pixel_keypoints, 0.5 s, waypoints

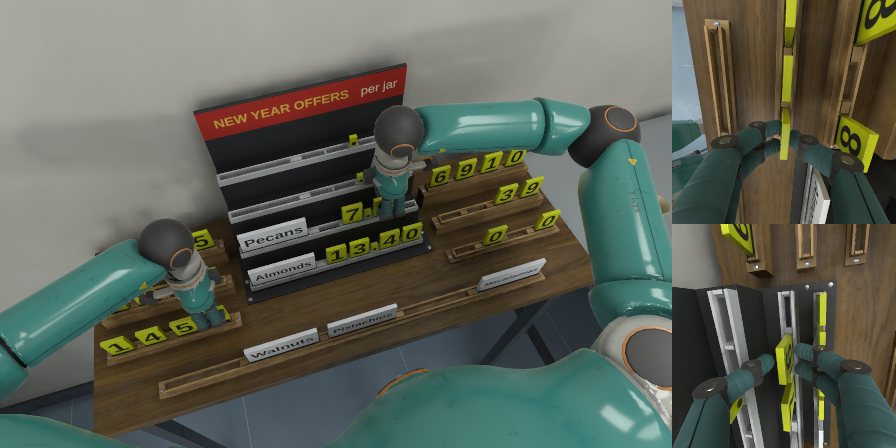R 91 -45 841, 0 38 93, 27 89 -36, 22, tips 0 -19 145, 12 19 147, -12 19 146. L -222 158 785, 3 55 83, -29 -79 54, 3, tips 0 11 145, 12 -8 146, -12 -9 146. Base. Camera 803, -4 -55 -83

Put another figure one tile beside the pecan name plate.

R556404473544436478552469475t500496501i500501500m500500500 L385542465401583470403596474t500486494i500511495m500509496 B500500500
